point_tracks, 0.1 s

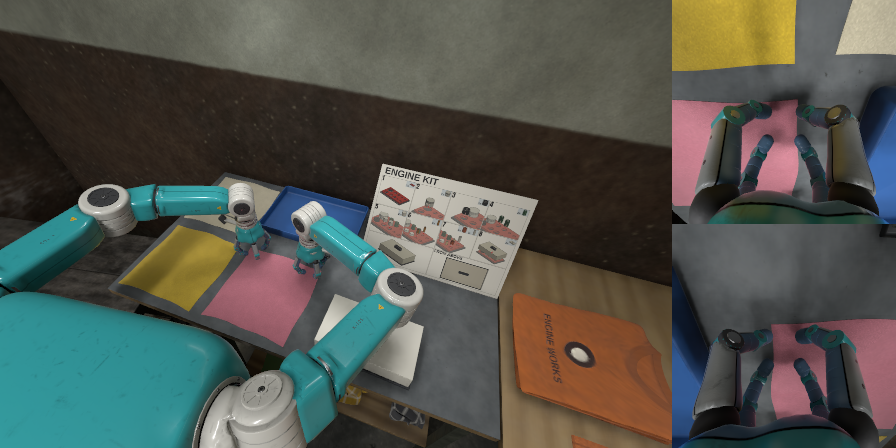R -73 134 920, -2 69 72, -91 28 -30, 38, tips 0 -26 123, 26 0 123, 0 26 123, -26 0 122. L -258 81 962, -3 68 73, -41 -68 61, 40, tips 0 27 123, 27 0 123, 0 -27 123, -27 0 123. Base. Camera 782, 3 -69 -72
0: (309.5, 241.3, 0.834)
1: (319.7, 264.0, 0.929)
2: (301.9, 270.2, 0.911)
3: (0.000, -0.026, 0.123)
4: (0.026, 0.000, 0.123)
5: (0.000, 0.026, 0.123)
6: (-0.026, 0.000, 0.122)
10: (246.6, 222.9, 0.874)
11: (251.3, 241.9, 0.980)
12: (256.0, 255.7, 0.943)
13: (0.000, 0.027, 0.123)
14: (0.027, 0.000, 0.123)
15: (0.000, -0.027, 0.123)
16: (-0.027, 0.000, 0.123)
base: (0.000, 0.000, 0.000)

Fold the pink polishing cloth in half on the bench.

0: (309.6, 242.2, 0.837)
1: (320.1, 264.6, 0.933)
2: (301.6, 271.1, 0.915)
3: (0.000, -0.027, 0.123)
5: (0.000, 0.027, 0.123)
6: (-0.027, 0.000, 0.123)
10: (246.8, 224.2, 0.878)
11: (251.4, 242.9, 0.984)
12: (256.1, 256.7, 0.948)
